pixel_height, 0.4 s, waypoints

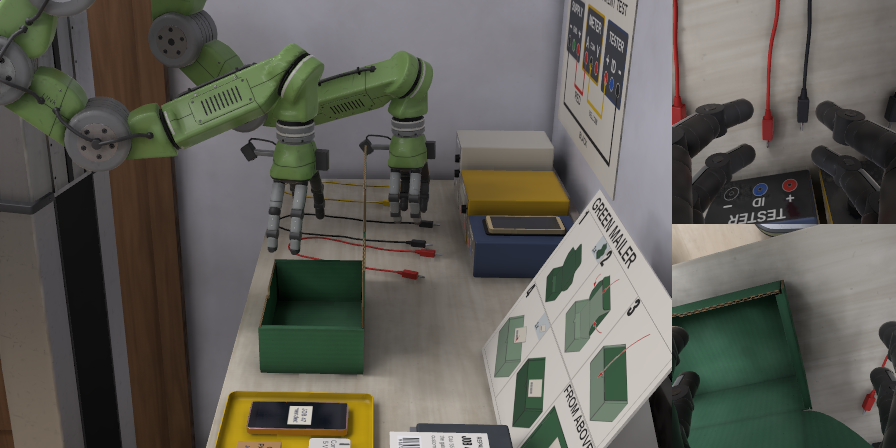R -64 582 1387, 0 100 0, 25 0 97, 126, tips 18 -74 147, 18 74 147, -18 74 147, -18 -74 147. L 137 638 1600, 5 100 -1, 27 0 96, 42, tips 18 29 147, 18 -29 147, -18 -29 147, -18 29 147. Base. Camera 719, 0 38 92, 100 0 0

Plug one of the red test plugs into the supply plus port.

R296226137500500500500 L409224058501501505501t500501500i500499500m500499500r500501500 B500500500
